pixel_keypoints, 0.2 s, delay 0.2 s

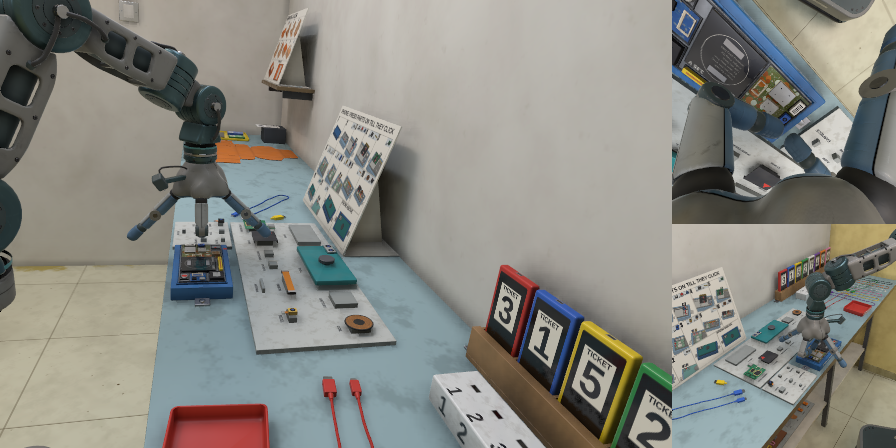R -263 32 918, -8 95 32, -27 -33 91, 9, tips 0 -14 128, 124 0 138, 0 14 128, -124 0 138. Camera 389, 11 -94 -31

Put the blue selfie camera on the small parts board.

R365438501366532499366522504t500501500i500500500m500500500r500500500
